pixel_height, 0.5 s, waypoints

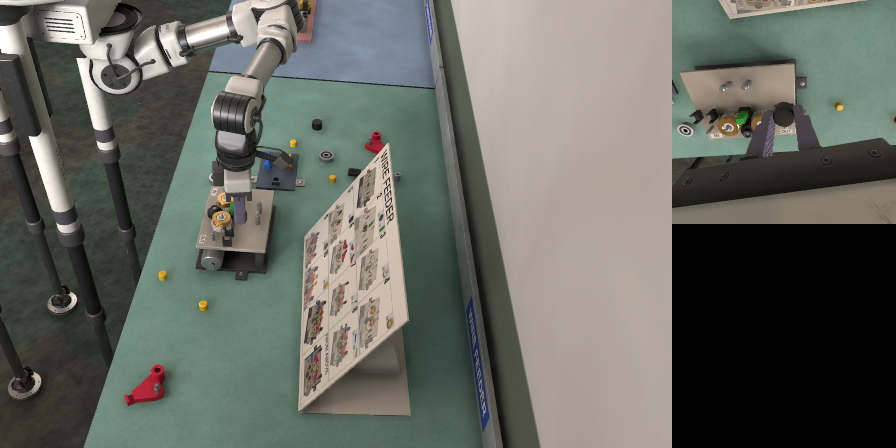R -127 874 934, 1 100 -2, 13 -2 -99, 25. Base. Camera 1016, 5 69 72, 100 -7 0

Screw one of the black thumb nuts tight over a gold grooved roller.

R225181135500444501494 B500500500
